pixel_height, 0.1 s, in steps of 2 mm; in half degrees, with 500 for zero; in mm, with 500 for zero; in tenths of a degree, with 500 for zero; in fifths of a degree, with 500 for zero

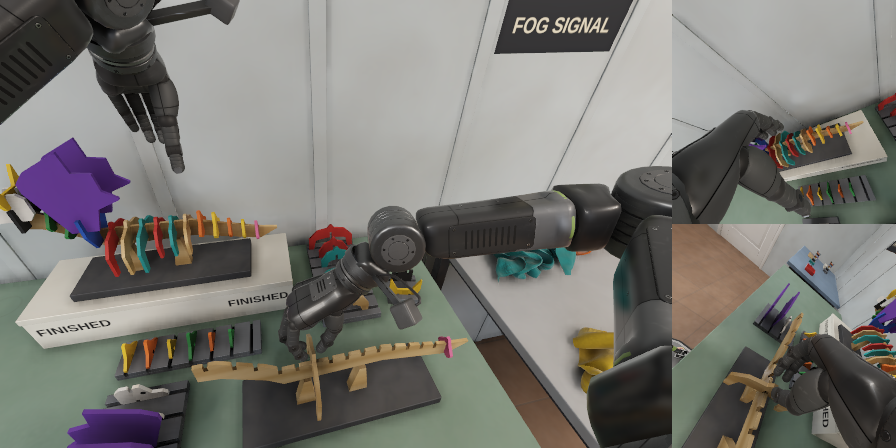R -32 441 274, -7 100 -3, -98 -7 -20, 13, tips 15 33 125, 24 61 125, 7 61 125, -10 41 61, -21 39 55. L -228 175 416, 0 100 0, 46 0 -89, 96, tips 15 12 123, 21 -106 124, 4 -106 125, -13 -107 122, -28 -104 102. Base. Head -27 35. Camera 1418, 1 59 81, 100 -1 0

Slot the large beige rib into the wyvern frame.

R305345492501497499499t500500500i500500500m500499500r500500502l500500502 L172147621 B500500500
